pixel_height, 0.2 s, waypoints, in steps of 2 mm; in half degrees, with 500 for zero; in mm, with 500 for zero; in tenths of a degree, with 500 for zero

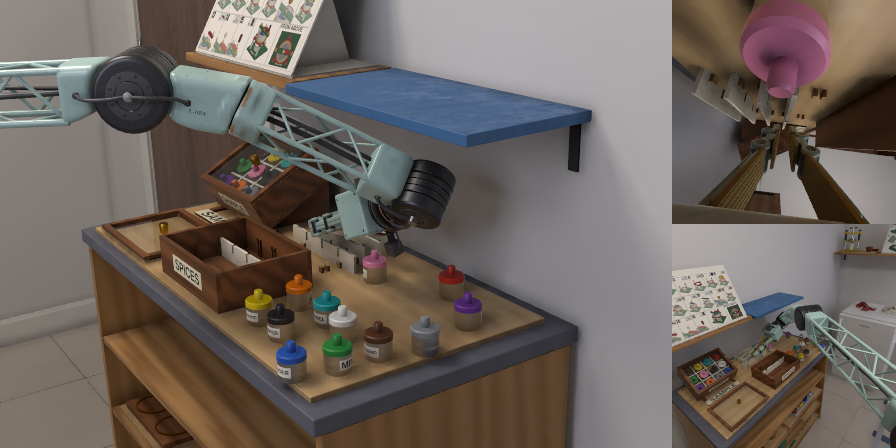R -43 585 1692, -49 40 77, -85 0 -53, 16. Base. Camera 1480, -1 33 95, 100 4 0

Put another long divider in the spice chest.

R323231441500500500500 B500500500
